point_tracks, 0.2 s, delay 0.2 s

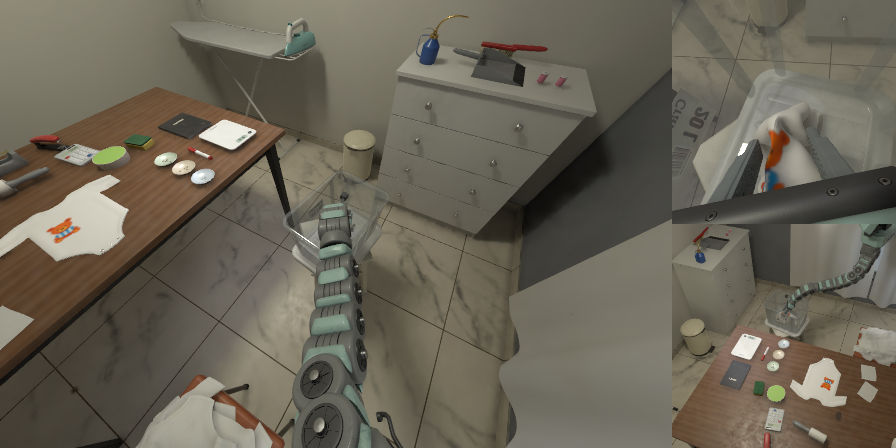R 17 -19 1000, 8 6 99, 99 12 -9, 55. Base. Head -40 54. Camera 1393, 0 -58 -81
0: (337.0, 216.3, 0.881)
1: (330.6, 217.8, 1.003)
2: (347.2, 219.8, 0.997)
base: (0.000, 0.000, 0.000)
head: (-0.696, 0.950)

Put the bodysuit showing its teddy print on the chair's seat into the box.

0: (337.0, 212.5, 0.849)
1: (330.4, 213.7, 0.972)
2: (347.6, 215.8, 0.965)
